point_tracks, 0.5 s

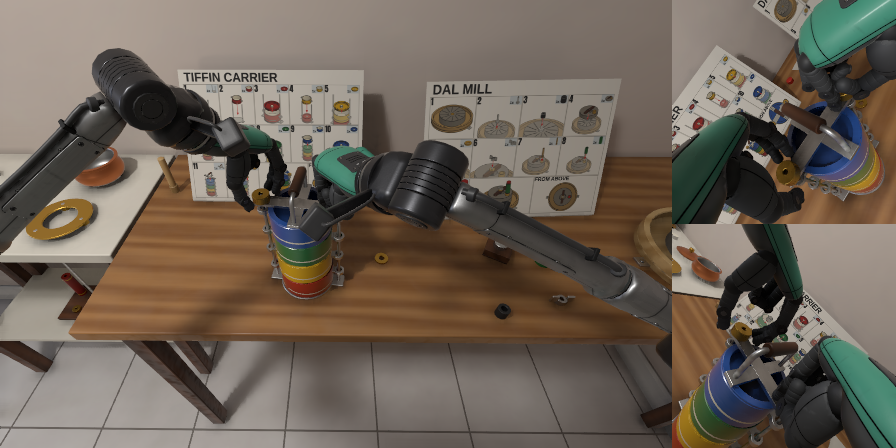R -15 -31 487, -18 43 88, -47 -83 30, 0, tips 21 44 81, 17 49 125, 6 44 74, -10 40 66, -23 39 60. L -117 -47 494, 0 70 72, -56 60 -57, 36, tips 16 -21 124, 24 -72 125, 7 -72 125, -10 -40 66, -21 -39 59. Base. Head 0 42. Camera 540, 0 -70 -72
0: (340.7, 153.6, 0.381)
1: (328.0, 208.0, 0.484)
2: (321.9, 197.4, 0.490)
3: (0.021, 0.044, 0.081)
4: (0.017, 0.049, 0.125)
5: (0.006, 0.044, 0.074)
6: (-0.010, 0.040, 0.066)
7: (-0.023, 0.039, 0.060)
10: (243.1, 121.0, 0.408)
11: (246.4, 202.9, 0.478)
12: (271.5, 183.4, 0.510)
13: (0.016, -0.021, 0.124)
14: (0.024, -0.072, 0.125)
15: (0.007, -0.072, 0.125)
16: (-0.010, -0.040, 0.066)
17: (-0.021, -0.039, 0.059)
base: (0.000, 0.000, 0.000)
head: (0.000, 0.734)

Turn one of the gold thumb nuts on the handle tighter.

0: (339.6, 159.5, 0.391)
1: (328.2, 212.7, 0.493)
2: (322.3, 202.3, 0.499)
3: (0.022, 0.045, 0.081)
4: (0.016, 0.055, 0.126)
5: (0.006, 0.043, 0.075)
7: (-0.022, 0.039, 0.060)
10: (243.3, 121.6, 0.410)
11: (252.6, 204.8, 0.478)
12: (266.5, 181.8, 0.515)
